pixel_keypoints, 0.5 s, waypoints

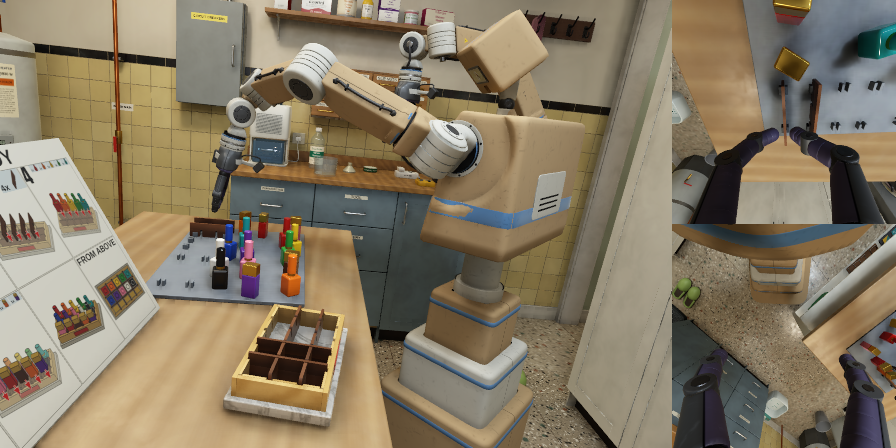R 181 -237 1203, -10 96 27, -68 13 -72, 126, tips 0 -74 146, 0 74 147. L -298 -48 1093, -31 92 25, 7 28 -96, 11, tips 0 15 146, 0 -13 146. Base. Camera 1223, 10 -96 -27

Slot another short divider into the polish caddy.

R570303500579371500548370500 L392423508378492504381487510t500498500i500502500 B500500500
